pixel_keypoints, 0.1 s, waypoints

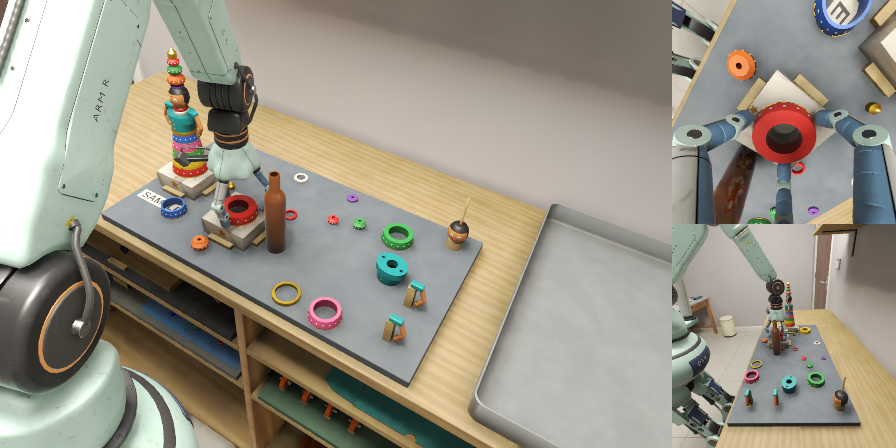R -193 -36 929, -6 74 67, 36 -61 71, 79, tips 0 -48 147, 41 23 147, -41 24 147. Base. Camera 678, 7 -74 -67

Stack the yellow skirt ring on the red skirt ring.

R398385492389486490416441496t500497500i502501500m498502500 B500499500
